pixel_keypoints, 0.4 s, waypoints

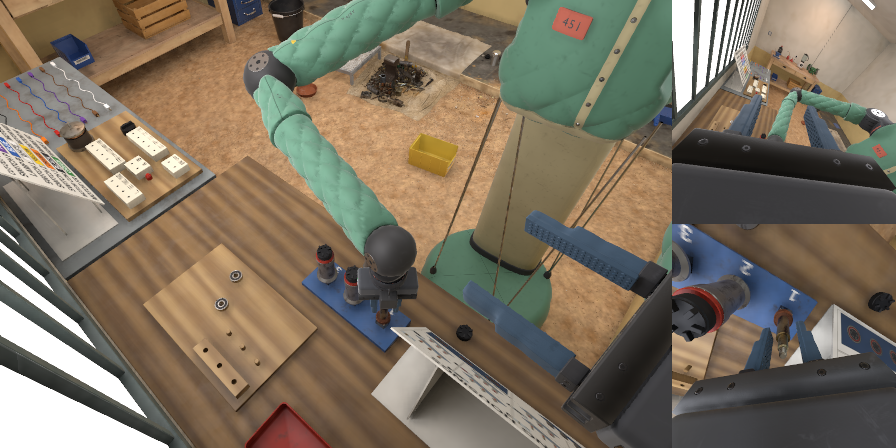R 103 173 860, 5 61 79, 100 -2 -5, 33. L 125 28 288, -65 -52 56, 70 -70 16, 60. Base. Camera 888, -5 -61 -79

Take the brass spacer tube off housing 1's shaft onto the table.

R550578499543621498552621500 L864747500 B500500500
